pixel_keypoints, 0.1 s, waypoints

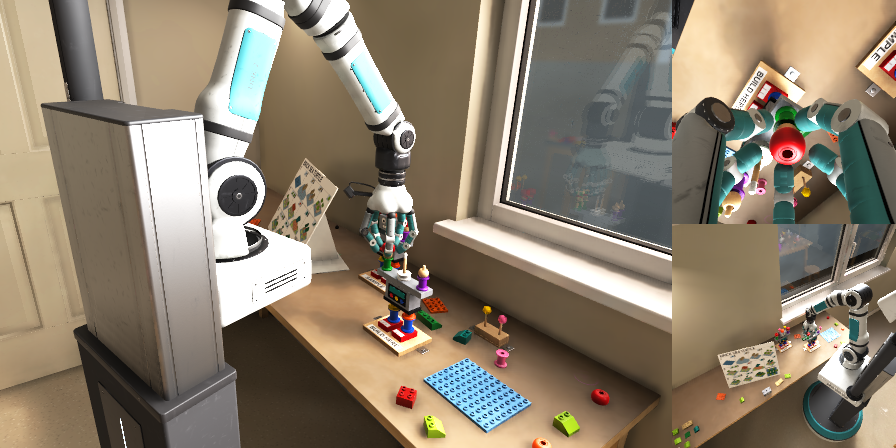R 120 50 1038, -2 94 34, 96 -7 25, 42, tips 0 -28 146, 27 -9 146, 18 24 146, -17 23 146, -26 -9 146. Base. Camera 619, 1 -94 -35

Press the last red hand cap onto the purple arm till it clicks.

R558436483538514482570510487t500489500i509497500m505507500r494508500l490497500 B499499500
